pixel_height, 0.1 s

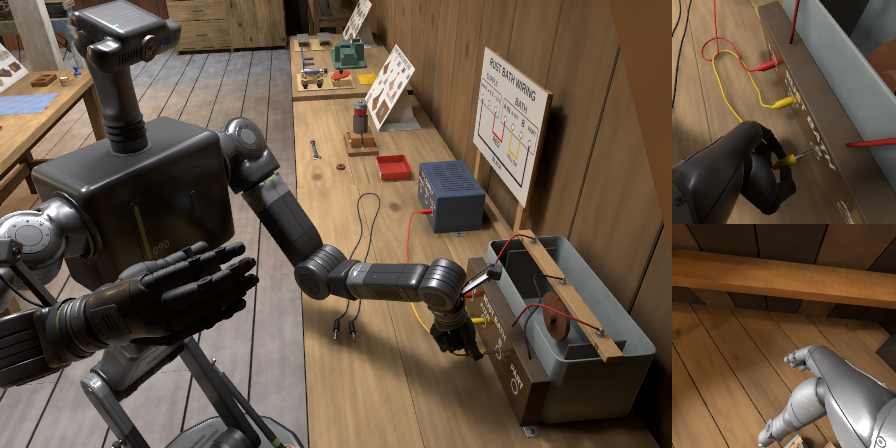R -138 317 436, 76 -9 64, 55 -43 -71, 96, tips 15 -12 123, 21 106 124, 4 106 125, -13 107 122, -28 104 102. L 254 794 708, 40 81 -43, 8 -50 -86, 2, tips 19 -34 106, 18 -57 109, 7 -46 62, -10 -43 55, -22 -42 50. Base. Camera 840, -2 55 84, 100 3 0

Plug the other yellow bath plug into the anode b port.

R215252522 L477358046500500500498t502491496i502509495m500500500r500501501l500500500 B500500500
